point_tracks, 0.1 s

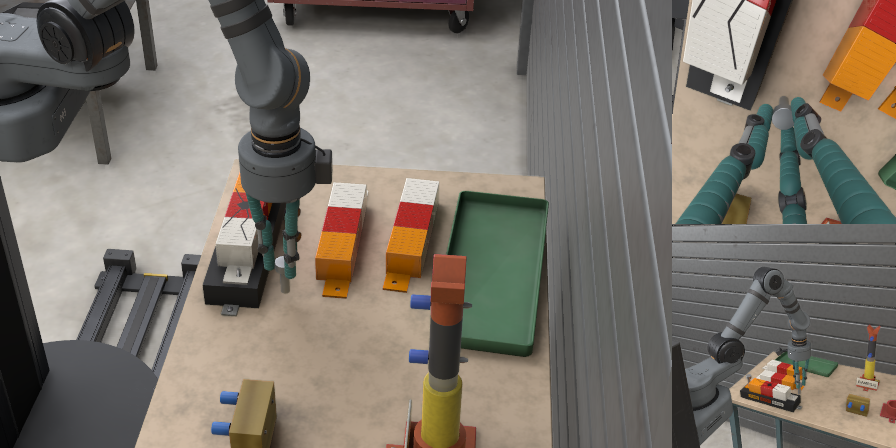R -73 51 1569, 2 78 62, 53 -54 66, 24. Base. Camera 1084, -2 -79 -62
0: (278.5, 191.2, 1.494)
1: (273.9, 268.6, 1.554)
2: (291.5, 250.9, 1.583)
base: (0.000, 0.000, 0.000)

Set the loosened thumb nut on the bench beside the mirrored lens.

0: (283.8, 198.1, 1.500)
1: (279.4, 272.1, 1.565)
2: (296.3, 259.9, 1.584)
